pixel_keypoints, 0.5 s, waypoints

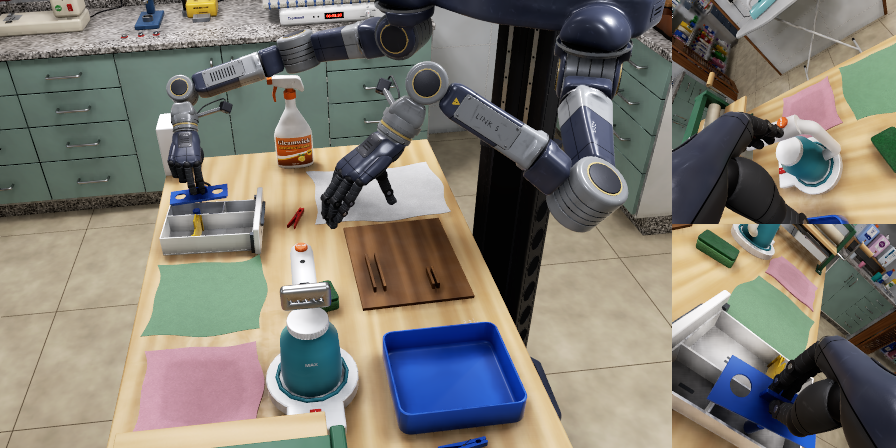R -335 -87 1602, 6 87 49, 9 48 -87, 1, tips 15 37 124, 24 52 126, 6 53 125, -10 43 56, -22 42 51. L 41 -30 1125, 5 82 56, 93 -25 28, 96, tips 15 12 123, 21 -106 124, 4 -106 125, -13 -107 122, -28 -104 102. Base. Camera 936, -4 -82 -57

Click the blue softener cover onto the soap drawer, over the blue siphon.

R349388511358454509357457513t504522491i496488495m500490495r500500500l501500500 L521379500553461500492485500 B500500500
